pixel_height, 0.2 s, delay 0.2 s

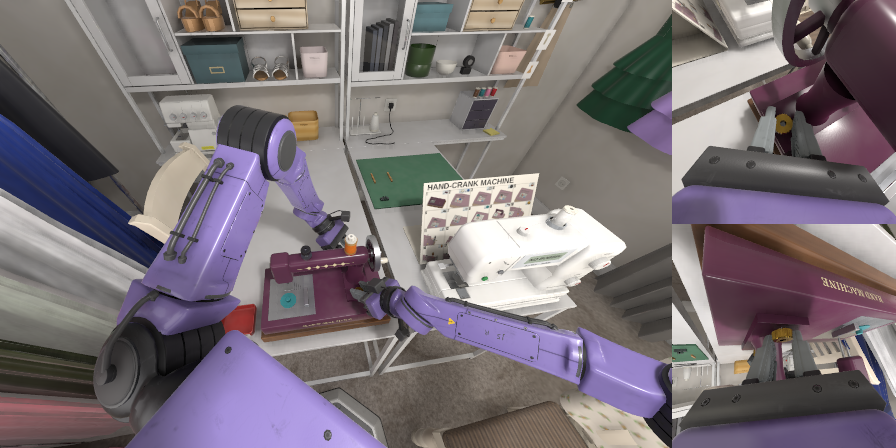R 67 596 294, -49 68 54, -75 -1 -67, 25. L 49 596 409, 62 70 -34, -49 1 -87, 25. Base. Camera 720, 0 74 68, 100 0 0

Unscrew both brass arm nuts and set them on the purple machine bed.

R358289130501568499520 L349255126499568501520
